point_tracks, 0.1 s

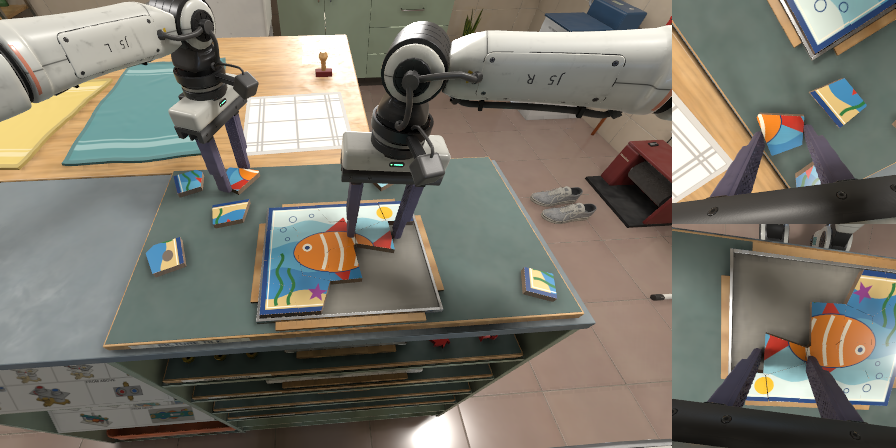R 63 7 505, -7 64 77, -100 -3 -6, 65. L -197 -97 598, 0 63 77, -33 73 -60, 58. Base. Head -5 50. Camera 437, 0 -64 -77
0: (388.1, 170.5, 0.413)
1: (399.3, 227.9, 0.507)
2: (347.5, 226.5, 0.502)
10: (214.3, 116.9, 0.505)
11: (221.7, 186.1, 0.575)
12: (243.0, 160.5, 0.621)
base: (0.000, 0.000, 0.000)
head: (-0.084, 0.879)

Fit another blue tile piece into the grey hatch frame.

0: (388.8, 167.1, 0.408)
1: (399.9, 225.6, 0.503)
2: (347.6, 224.1, 0.497)
10: (212.4, 111.3, 0.498)
11: (220.5, 181.6, 0.568)
12: (241.6, 156.9, 0.613)
head: (-0.086, 0.877)
